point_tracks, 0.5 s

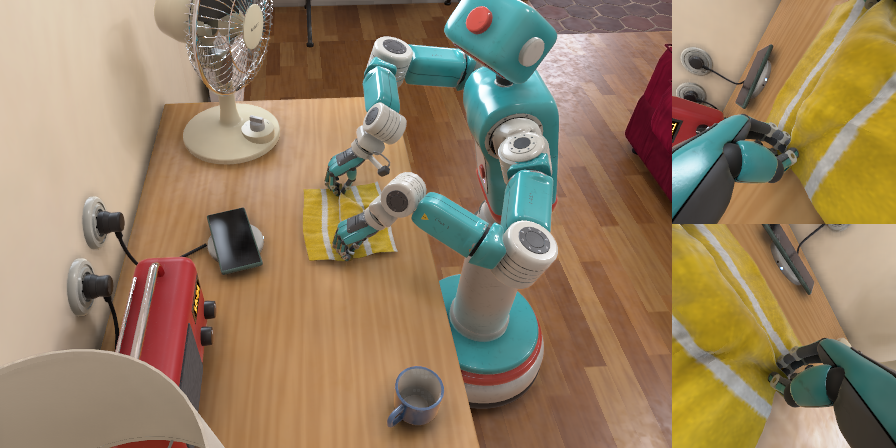R 11 -65 1119, 0 70 71, -99 11 -10, 0, tips 11 29 80, 14 39 82, 3 39 82, -8 35 80, -18 36 72. L 27 44 1010, 0 70 71, 100 3 -2, 0, tips 11 -30 79, 13 -39 82, 3 -40 82, -8 -36 81, -18 -38 72. Camera 1507, 0 -71 -71
0: (341.0, 140.1, 1.033)
1: (345.9, 189.0, 1.120)
2: (335.7, 190.0, 1.118)
3: (0.011, 0.029, 0.080)
4: (0.014, 0.039, 0.082)
5: (0.003, 0.039, 0.082)
6: (-0.008, 0.035, 0.080)
7: (-0.018, 0.036, 0.072)
10: (352.0, 198.3, 0.924)
11: (355.9, 248.2, 1.009)
12: (344.6, 247.9, 1.010)
13: (0.011, -0.030, 0.079)
14: (0.013, -0.039, 0.082)
15: (0.003, -0.040, 0.082)
16: (-0.008, -0.036, 0.081)
17: (-0.018, -0.038, 0.072)

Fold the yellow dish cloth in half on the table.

0: (345.3, 115.9, 0.996)
1: (350.2, 168.3, 1.083)
2: (339.8, 169.4, 1.081)
3: (0.011, 0.037, 0.077)
4: (0.014, 0.033, 0.080)
5: (0.003, 0.037, 0.081)
10: (355.3, 172.9, 0.886)
11: (359.1, 226.9, 0.971)
12: (347.3, 226.6, 0.972)
13: (0.011, -0.036, 0.077)
14: (0.013, -0.034, 0.080)
15: (0.003, -0.038, 0.081)
17: (-0.018, -0.037, 0.072)
